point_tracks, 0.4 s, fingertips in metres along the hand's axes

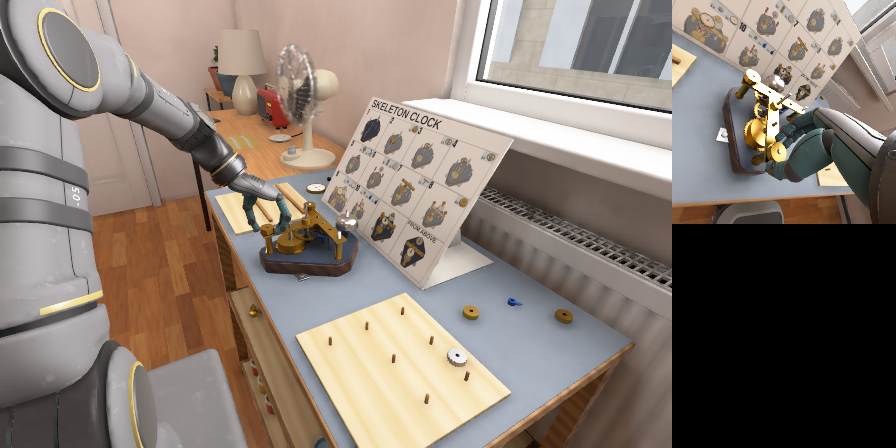R -130 5 668, -1 87 49, 100 2 -2, 28, tips 11 19 104, 20 60 106, 5 60 105. Base. Camera 428, 1 -87 -50
0: (260.5, 165.7, 0.609)
1: (253.8, 225.3, 0.669)
2: (279.2, 225.9, 0.668)
3 thumb: (0.011, 0.019, 0.104)
4 index: (0.020, 0.060, 0.106)
5 middle: (0.005, 0.060, 0.105)
base: (0.000, 0.000, 0.000)

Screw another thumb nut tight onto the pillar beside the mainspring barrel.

0: (258.8, 165.6, 0.607)
1: (254.4, 230.1, 0.652)
2: (275.5, 221.3, 0.682)
3 thumb: (0.013, 0.019, 0.104)
5 middle: (0.005, 0.059, 0.105)
